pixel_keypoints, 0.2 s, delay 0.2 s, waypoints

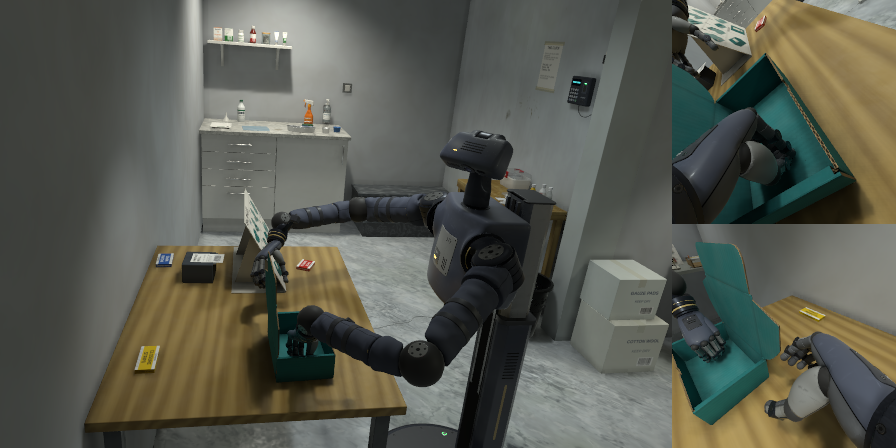R -192 179 1609, 31 92 -22, -75 10 -66, 62, tips 15 8 125, 21 85 125, 4 86 126, -12 86 121, -27 88 109. L -81 383 1423, -8 94 34, 19 35 -92, 0, tips 12 -41 121, 22 -47 124, 3 -49 124, -13 -51 122, -28 -53 109. Base. Camera 861, 8 -94 -34

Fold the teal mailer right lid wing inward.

R420532509441580491417586502t500500500i500500500m500500500r500500500l500500500 L473653500471713497470704503t501499500i501497501m500497502l500500500 B500500500
